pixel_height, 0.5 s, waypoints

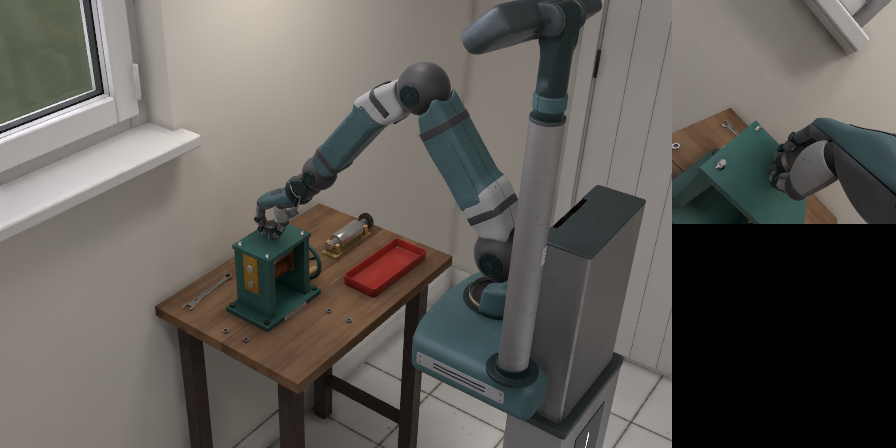R -143 1062 1711, -5 99 10, -81 -10 57, 11, tips 16 36 123, 24 62 125, 6 61 124. Base. Camera 1266, 0 52 85, 100 0 0

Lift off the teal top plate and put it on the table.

R271221232500500501489t502523490i498488496m499491496 B500500500
